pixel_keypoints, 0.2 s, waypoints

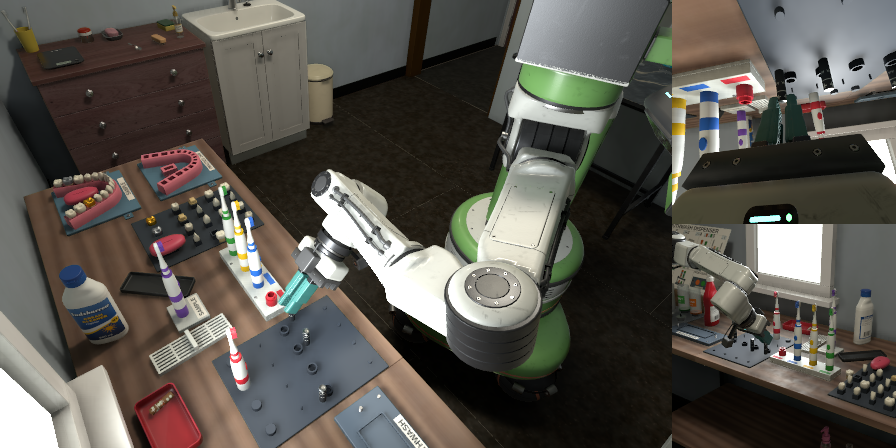R -85 148 788, -58 80 18, 59 56 -58, 10. Camera 711, 1 -73 -68

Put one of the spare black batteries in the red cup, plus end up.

R489526490449598486455608494
